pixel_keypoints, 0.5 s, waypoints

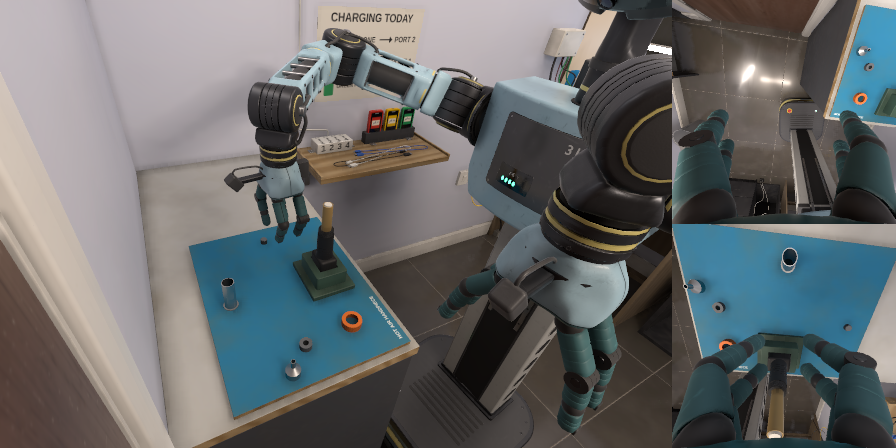R -101 1 662, -6 79 61, -54 -54 65, 38, tips 19 -27 131, 19 27 131, -19 27 131, -19 -27 131. L 170 117 339, -7 80 59, -56 -53 64, 112, tips 19 66 131, 19 -66 131, -19 -66 131, -19 66 131. Base. Camera 586, 7 -80 -59

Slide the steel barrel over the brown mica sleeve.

R391491534407576539390557518t500499500i500500500m500500500 L735541499622613499744769500 B500500500
